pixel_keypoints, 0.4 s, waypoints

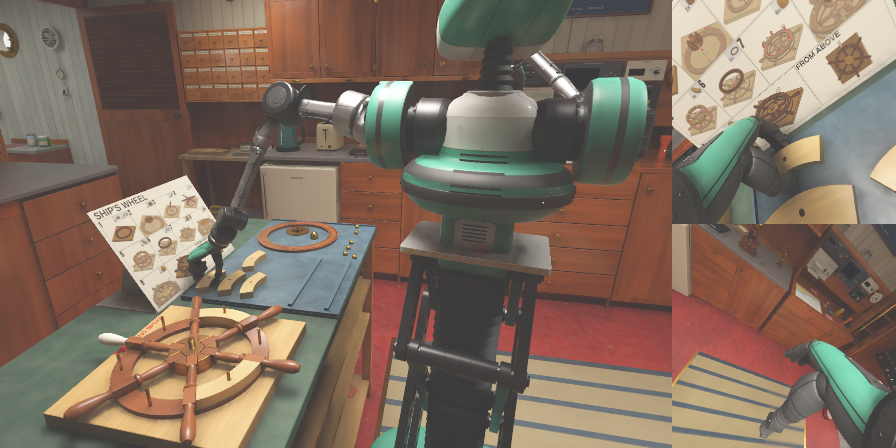R 551 -388 1314, 2 94 33, 43 -31 85, 96, tips 15 -12 123, 21 106 124, 4 106 125, -13 107 122, -28 104 102. L -368 158 1154, 2 94 34, 97 6 -22, 29, tips 15 -24 124, 24 -68 126, 7 -68 126, -10 -41 58, -21 -40 53. Base. Camera 558, -2 -94 -34

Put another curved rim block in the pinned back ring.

R669265500 L362491462373553464362551463t502481495i499509498m499510497r500500498l500499499
